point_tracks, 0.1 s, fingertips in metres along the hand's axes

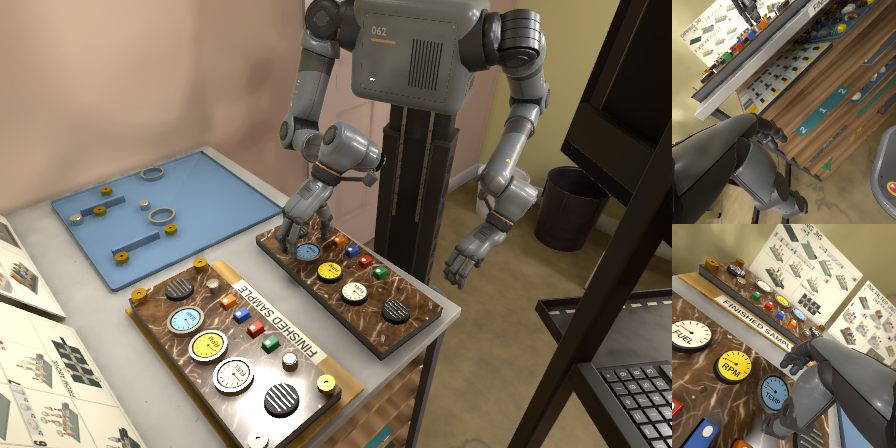R -59 40 929, -2 80 59, -77 36 -52, 72, tips 17 3 123, 28 91 125, 6 91 125, -13 40 66. L 323 115 1106, -2 80 60, 83 -32 45, 80, tips 17 2 123, 28 -94 124, 6 -95 125, -17 -96 121. Base. Camera 1533, 1 -80 -60
0: (305.8, 193.8, 0.858)
1: (323.9, 233.6, 0.953)
2: (288.8, 250.4, 0.905)
3 thumb: (0.017, 0.003, 0.123)
4 index: (0.028, 0.091, 0.125)
5 middle: (0.006, 0.091, 0.125)
6 ring: (-0.013, 0.040, 0.066)
10: (473.5, 231.3, 1.034)
11: (477.2, 261.7, 1.129)
12: (449.4, 276.4, 1.084)
13 thumb: (0.017, 0.002, 0.123)
14 index: (0.028, -0.094, 0.124)
15 middle: (0.006, -0.095, 0.125)
16 ring: (-0.017, -0.096, 0.121)
base: (0.000, 0.000, 0.000)

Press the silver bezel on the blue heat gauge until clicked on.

0: (305.9, 192.9, 0.857)
1: (320.6, 234.6, 0.947)
2: (292.4, 247.9, 0.909)
3 thumb: (0.017, 0.015, 0.123)
4 index: (0.027, 0.080, 0.125)
5 middle: (0.006, 0.080, 0.125)
6 ring: (-0.013, 0.040, 0.067)
10: (473.5, 231.3, 1.034)
11: (477.2, 261.7, 1.129)
12: (449.3, 276.5, 1.083)
13 thumb: (0.016, 0.001, 0.123)
16 ring: (-0.016, -0.095, 0.121)
